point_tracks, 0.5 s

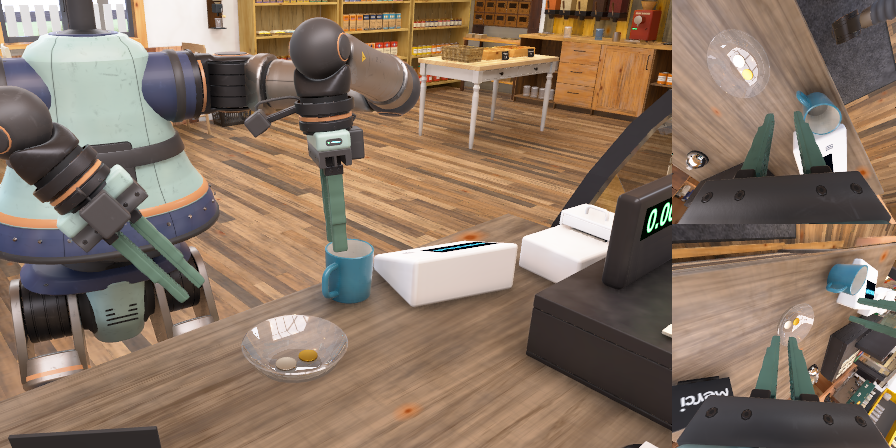R -163 64 644, 60 69 41, 70 -70 15, 12. L 1 16 752, 9 94 32, -20 -30 93, 29. Camera 1299, 1 -93 -38
0: (99.9, 204.6, 0.595)
1: (173.5, 292.9, 0.642)
2: (195.1, 272.1, 0.647)
10: (326.9, 141.5, 0.714)
11: (331.8, 229.7, 0.775)
12: (339.5, 241.8, 0.730)

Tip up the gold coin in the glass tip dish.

0: (98.9, 232.9, 0.595)
1: (180.0, 313.7, 0.643)
2: (199.8, 291.4, 0.646)
10: (304.3, 197.3, 0.651)
11: (298.7, 286.4, 0.715)
12: (317.3, 303.6, 0.675)
